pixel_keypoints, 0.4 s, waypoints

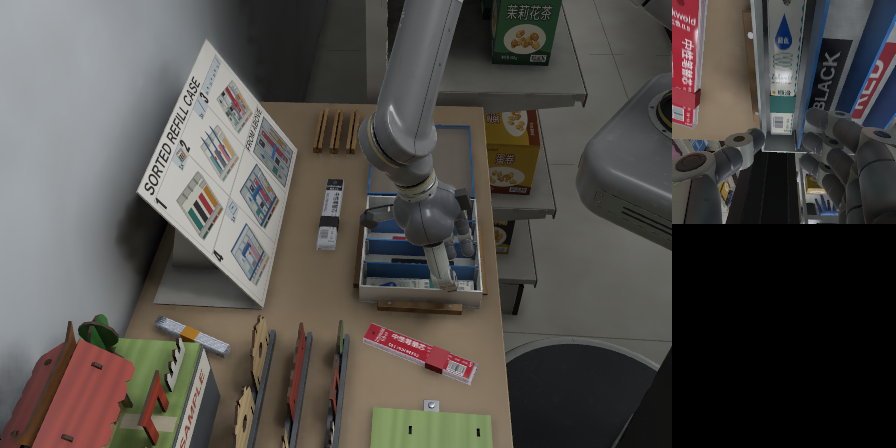R 183 65 1074, 36 67 65, 9 -72 69, 42, tips 0 -34 175, 30 32 178, 0 32 178, -30 32 178. Base. Camera 894, -4 -70 -71

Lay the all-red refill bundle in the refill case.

R592476472603580474605532478t500498500i500501500m500502500r500502500 B500500500
